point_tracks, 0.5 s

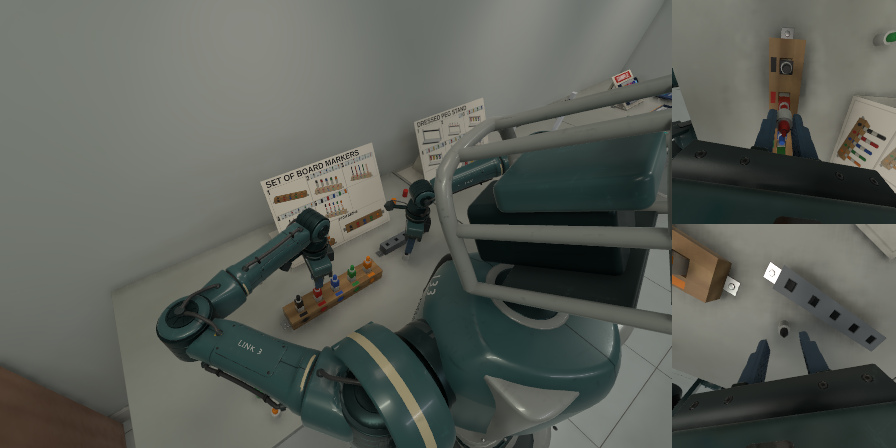R 236 64 973, -1 71 71, 20 -69 69, 42. L -52 150 810, 0 71 71, -41 -65 65, 21. Base. Camera 811, 0 -71 -71
0: (415.1, 215.8, 0.888)
1: (407.5, 249.9, 0.951)
2: (408.2, 235.8, 0.995)
10: (313.7, 250.0, 0.725)
11: (313.1, 272.9, 0.823)
12: (318.7, 284.6, 0.797)
base: (0.000, 0.000, 0.000)

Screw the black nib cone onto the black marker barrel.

0: (414.5, 219.1, 0.897)
1: (407.2, 252.5, 0.961)
2: (407.7, 238.3, 1.004)
10: (313.5, 251.5, 0.728)
11: (313.2, 274.4, 0.826)
12: (318.4, 285.3, 0.801)
